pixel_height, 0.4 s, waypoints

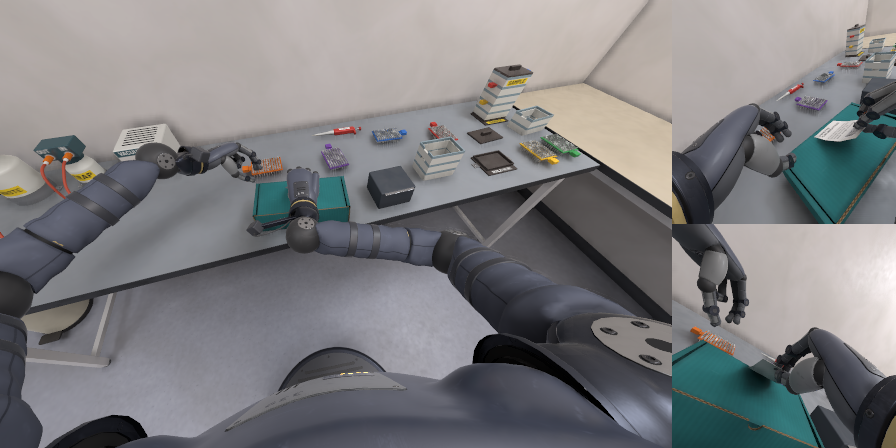R -102 437 452, -8 71 70, -9 -71 70, 0, tips 15 39 124, 24 50 125, 6 50 125, -10 43 56, -22 42 51. L -235 431 496, 49 86 14, -23 28 -93, 25, tips 15 -27 124, 24 -67 125, 6 -67 125, -10 -40 66, -21 -39 59. Base. Camera 585, 0 81 59, 100 0 0

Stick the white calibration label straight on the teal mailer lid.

R299192127500502500501t500508497i499495498m500495497r500500500l501500501 L274176134500499500501t500500500i500500500m500500500r500500500l500500500 B500500500
